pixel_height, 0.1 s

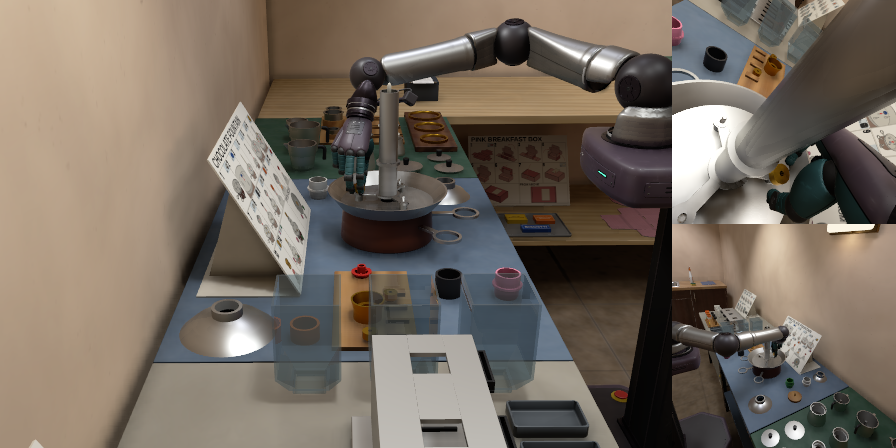R 44 521 1449, 0 100 0, -30 0 -95, 37, tips 14 21 124, 25 71 125, 6 73 125, -10 41 62, -22 40 55. Base. Camera 642, 0 39 92, 100 1 0

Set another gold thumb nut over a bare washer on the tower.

R358179130500500500498t501501500i500500500m500499500r500500502l500500502 B500500500
